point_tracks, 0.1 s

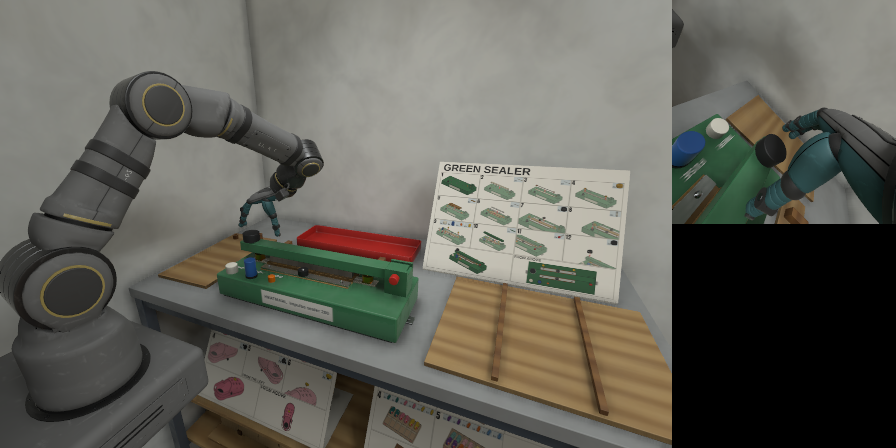R -186 8 827, -11 91 40, -91 -25 33, 81, tips 12 -11 103, 20 89 104, 6 89 105. Base. Camera 437, -3 -94 -34
0: (259.7, 179.0, 0.779)
1: (276.3, 231.8, 0.810)
2: (241.8, 221.3, 0.843)
3: (0.012, -0.011, 0.103)
4: (0.020, 0.089, 0.104)
5: (0.006, 0.089, 0.105)
base: (0.000, 0.000, 0.000)

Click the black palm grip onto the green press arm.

0: (269.4, 183.5, 0.771)
1: (282.8, 237.1, 0.805)
2: (248.9, 223.5, 0.839)
4: (0.020, 0.089, 0.105)
